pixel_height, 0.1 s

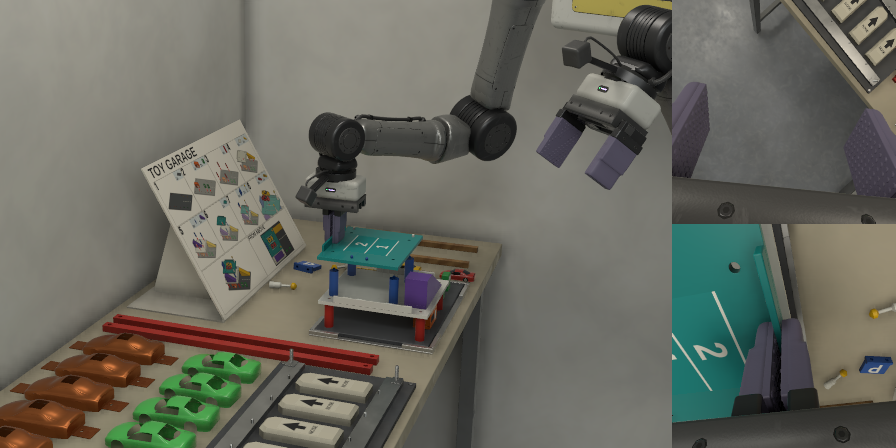R 8 569 1674, 0 100 0, -95 0 32, 3. L 292 303 1170, -53 82 -21, -36 0 93, 94. Base. Camera 724, 1 31 95, 100 -2 0

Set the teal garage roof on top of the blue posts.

R333241139500500500497 L576161421 B500500500
